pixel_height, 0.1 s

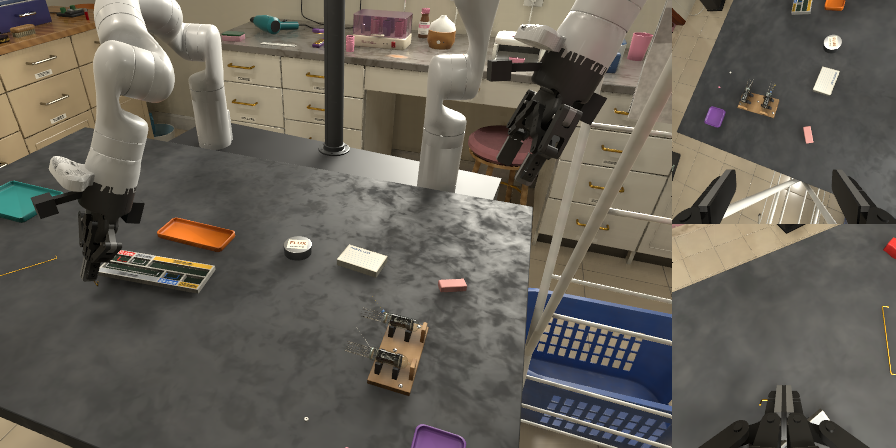R -385 482 595, -33 90 -28, -66 0 76, 0. L 243 294 581, -37 92 -16, 6 19 98, 85. Camera 536, 0 56 83, 100 -1 0

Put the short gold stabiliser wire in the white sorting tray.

R109260058491486509499 L515164242
